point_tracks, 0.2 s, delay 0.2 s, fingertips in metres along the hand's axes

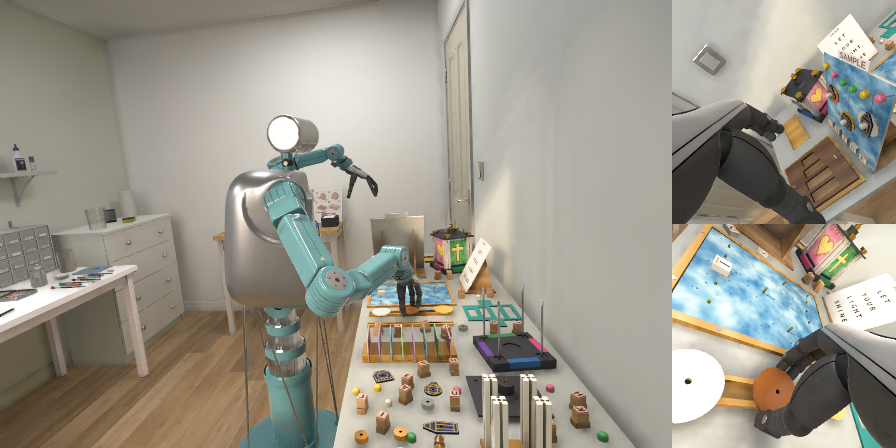R 232 267 1243, 8 98 17, 60 -18 78, 50, tips 15 12 124, 21 76 125, 4 77 125. L 115 -129 1739, 8 98 17, -99 6 12, 96, tips 15 12 123, 21 -106 124, 4 -106 125. Base. Camera 507, -8 -98 -17
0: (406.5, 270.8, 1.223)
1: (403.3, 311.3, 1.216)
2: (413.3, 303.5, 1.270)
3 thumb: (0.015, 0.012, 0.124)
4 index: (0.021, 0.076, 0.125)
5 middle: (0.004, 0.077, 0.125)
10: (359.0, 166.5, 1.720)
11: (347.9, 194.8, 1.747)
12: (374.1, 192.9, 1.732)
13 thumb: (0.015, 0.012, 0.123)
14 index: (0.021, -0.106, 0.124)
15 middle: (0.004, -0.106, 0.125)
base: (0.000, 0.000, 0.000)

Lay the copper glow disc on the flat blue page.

0: (406.1, 264.5, 1.219)
1: (404.0, 304.2, 1.218)
2: (412.0, 298.3, 1.261)
3 thumb: (0.015, 0.017, 0.124)
4 index: (0.021, 0.072, 0.125)
5 middle: (0.004, 0.075, 0.124)
